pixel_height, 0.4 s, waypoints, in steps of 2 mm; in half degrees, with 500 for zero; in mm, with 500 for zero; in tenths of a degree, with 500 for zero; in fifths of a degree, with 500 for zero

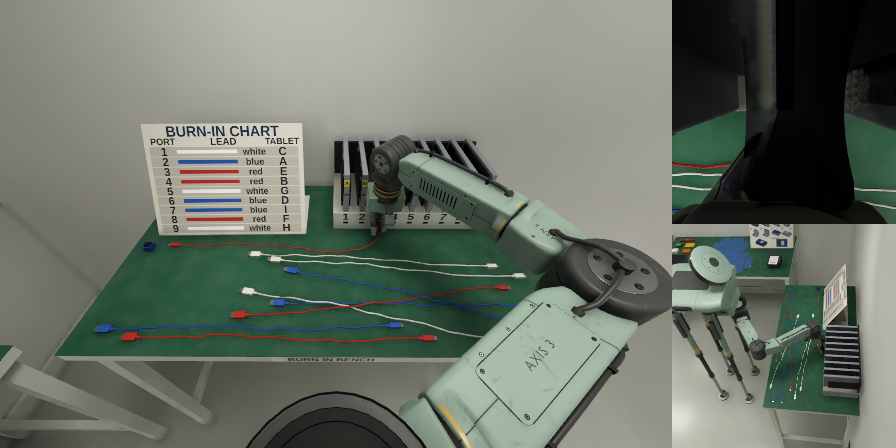R 119 511 532, 1 98 20, 100 -1 -1, 15. Base. Head 0 43. Camera 1352, 0 69 73, 100 0 0

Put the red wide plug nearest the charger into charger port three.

R378225420500500500518 B500500500
